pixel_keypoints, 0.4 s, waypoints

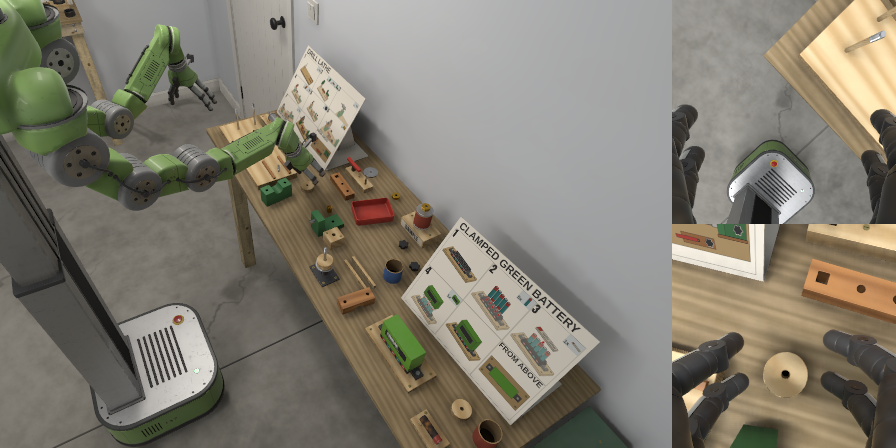R -90 -178 1578, 29 36 89, 71 54 -45, 59, tips 18 -38 146, 18 38 146, -18 38 146, -18 -38 146. L -510 -438 1631, 6 53 84, 96 19 -19, 126, tips 18 74 147, 18 -74 147, -18 -74 147, -18 74 147. Base. Camera 1113, 4 -68 -74

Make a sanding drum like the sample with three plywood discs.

R462411520466428517480442521t500505500i500494500m500494500r500506500 L346275500 B500500500
